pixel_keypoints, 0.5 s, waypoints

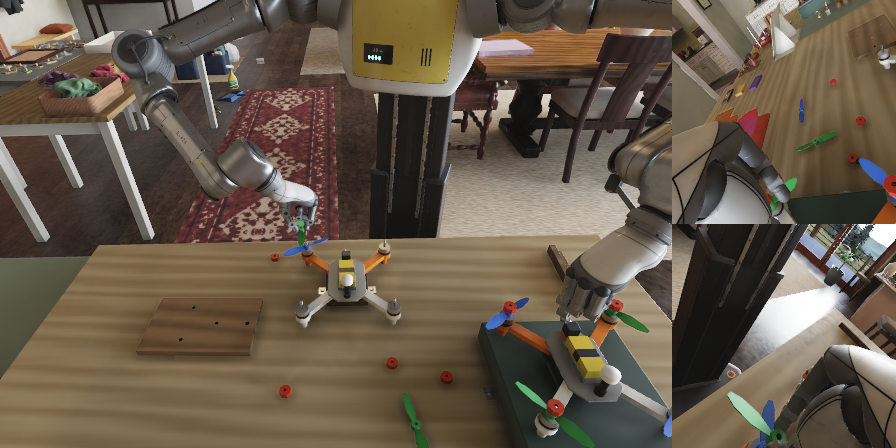R -86 6 994, 2 80 60, 96 -17 20, 3, tips 16 37 134, 17 63 136, 7 49 68, -12 47 60. L 374 133 635, 3 81 59, 88 -30 36, 15, tips 15 -29 134, 16 -72 136, 7 -47 80, -11 -43 71. Base. Camera 1532, -3 -80 -59

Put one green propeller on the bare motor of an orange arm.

R545437490540503490545499492t501512497i502488496m500500500r500500500 L766538500746619501730633499t500500500i500501500m500500499r500500500 B500500500
